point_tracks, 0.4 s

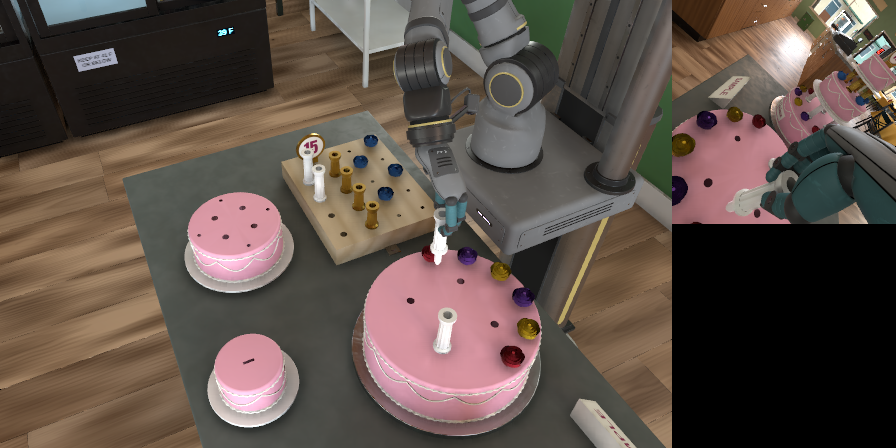R 154 -5 828, 1 71 71, 23 69 -69, 9, tips 13 28 104, 21 47 105, 6 52 105. Base. Camera 1571, -2 -71 -70
0: (454.0, 153.0, 0.743)
1: (439.4, 212.7, 0.838)
2: (446.8, 226.6, 0.818)
3: (0.013, 0.028, 0.104)
4: (0.021, 0.047, 0.105)
5: (0.006, 0.052, 0.105)
base: (0.000, 0.000, 0.000)

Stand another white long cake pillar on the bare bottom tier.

0: (515.0, 199.0, 0.694)
1: (493.1, 259.9, 0.785)
2: (501.2, 270.3, 0.772)
3: (0.014, 0.040, 0.100)
4: (0.019, 0.041, 0.103)
5: (0.005, 0.046, 0.102)
